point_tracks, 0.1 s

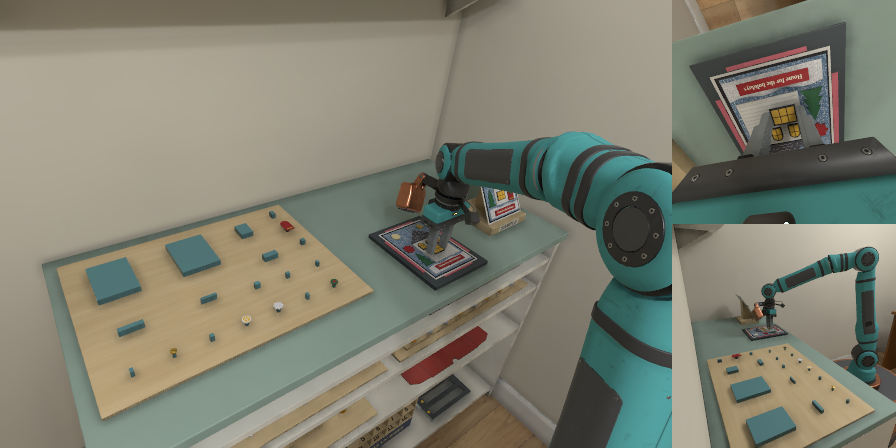R 248 54 1039, -8 83 55, -81 27 -52, 34. Camera 1417, 8 -83 -55
0: (447.3, 202.9, 0.974)
1: (443.5, 241.6, 1.053)
2: (428.6, 248.0, 1.025)

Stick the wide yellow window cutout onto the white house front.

0: (446.0, 206.5, 0.980)
1: (442.1, 244.8, 1.060)
2: (427.7, 251.1, 1.033)
